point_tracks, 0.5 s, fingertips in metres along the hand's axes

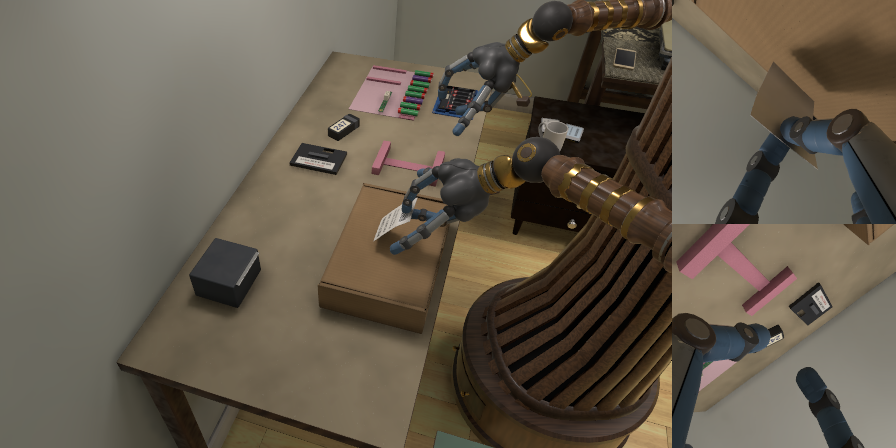R 292 -306 1344, -62 47 62, -76 -54 -35, 40, tips 0 -30 179, 146 0 157, 0 30 179, -146 0 157. L 156 -31 1145, -72 30 63, 62 68 39, 0, tips 0 9 176, 125 1 173, 0 -4 176, -116 0 177. Base. Camera 1776, -1 -71 -71
0: (491.0, 68.9, 1.269)
1: (460.4, 107.6, 1.354)
2: (443.9, 92.6, 1.333)
3 thumb: (0.000, -0.030, 0.179)
4 index: (0.146, 0.000, 0.157)
5 middle: (0.000, 0.030, 0.179)
6 ring: (-0.146, 0.000, 0.157)
10: (457.4, 189.5, 1.070)
11: (411.4, 211.8, 1.149)
12: (406.0, 205.3, 1.141)
13 thumb: (0.000, 0.009, 0.176)
14 index: (0.125, 0.001, 0.173)
15 middle: (0.000, -0.004, 0.176)
16 ring: (-0.116, 0.000, 0.177)
base: (0.000, 0.000, 0.000)

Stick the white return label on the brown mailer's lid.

0: (491.0, 68.9, 1.269)
1: (460.5, 107.6, 1.354)
2: (443.9, 92.6, 1.333)
4 index: (0.146, 0.000, 0.158)
10: (452.7, 202.1, 1.095)
11: (410.2, 225.0, 1.177)
12: (404.5, 219.0, 1.170)
13 thumb: (0.000, -0.013, 0.160)
15 middle: (0.000, 0.031, 0.146)
16 ring: (-0.116, 0.000, 0.176)
